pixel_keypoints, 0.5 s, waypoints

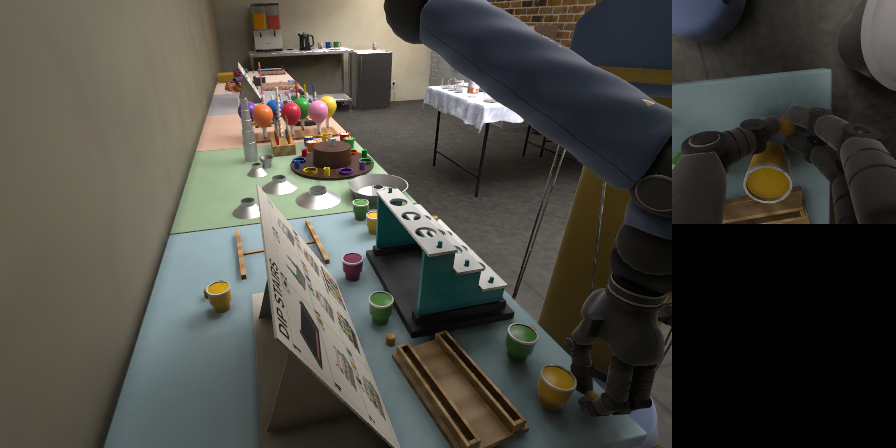R 390 255 580, 3 88 47, 7 47 -88, 5, tips 0 -15 176, 15 12 178, -15 12 177. Base. Camera 543, -3 -88 -47

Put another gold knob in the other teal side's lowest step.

R766555492738646490746660497t500507497i500495498m500495498 B500500500
